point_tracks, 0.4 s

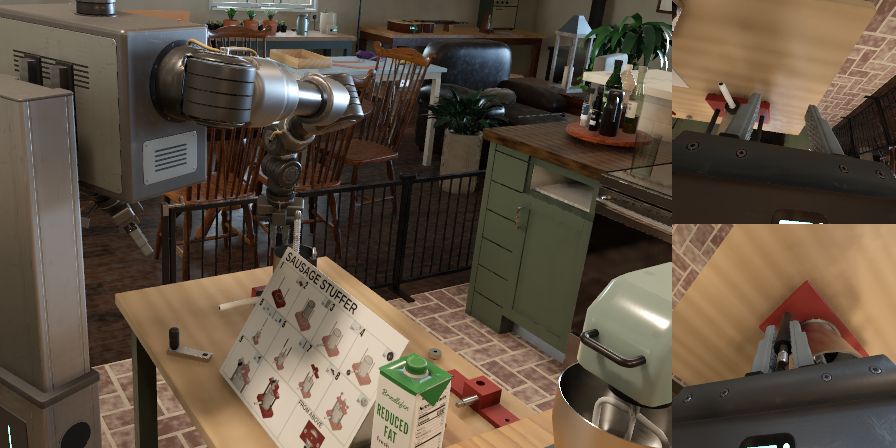R -141 46 1799, -7 84 54, 100 6 4, 16. L -447 47 1685, 39 76 52, -43 -35 83, 56. Base. Camera 852, 7 -93 -36
0: (279.5, 200.1, 1.734)
1: (271.0, 241.0, 1.799)
2: (285.6, 241.8, 1.800)
10: (114.5, 203.4, 1.622)
11: (139.7, 237.4, 1.716)
12: (146.3, 249.5, 1.653)
base: (0.000, 0.000, 0.000)

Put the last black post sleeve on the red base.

0: (279.5, 200.1, 1.735)
1: (268.1, 240.9, 1.798)
2: (288.4, 242.0, 1.800)
10: (114.6, 203.4, 1.622)
11: (139.8, 237.4, 1.716)
12: (146.4, 249.4, 1.653)
